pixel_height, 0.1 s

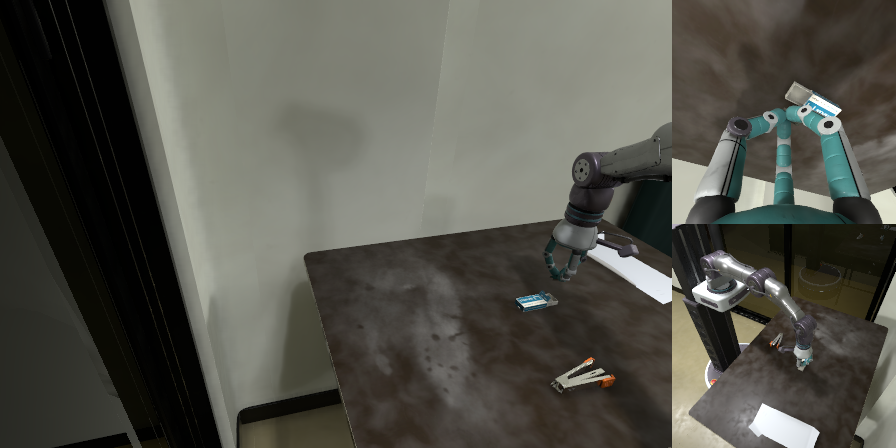R 467 476 622, 0 100 0, -97 0 -25, 2, tips 0 -5 121, 8 5 122, -8 5 122. Camera 543, 0 50 87, 100 0 0

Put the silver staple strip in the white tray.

R561272067500500500498t500500499i495497497m505497497
